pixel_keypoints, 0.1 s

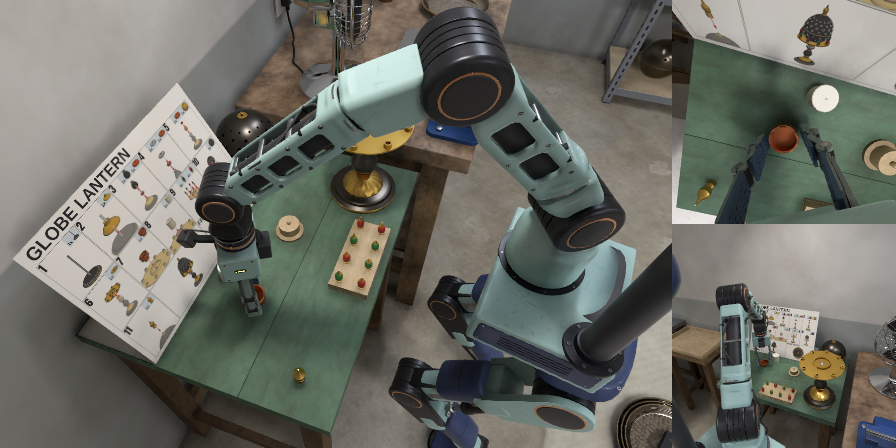R -157 129 863, 0 61 79, -18 -78 60, 54. Camera 799, 0 -61 -79

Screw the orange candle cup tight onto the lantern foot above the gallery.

R406548500418621506415582494
